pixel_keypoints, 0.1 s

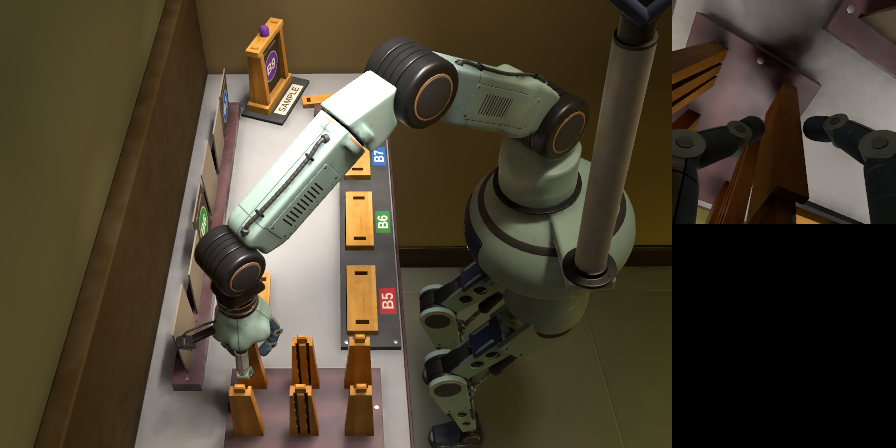R -141 215 1127, 1 66 75, -1 -75 66, 35, tips 0 -25 147, 22 13 147, -22 13 147. Base. Camera 1095, -1 -66 -75

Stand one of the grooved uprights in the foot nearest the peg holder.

R405644513412728510415681513t500500500i500500500m500500500 B500500500
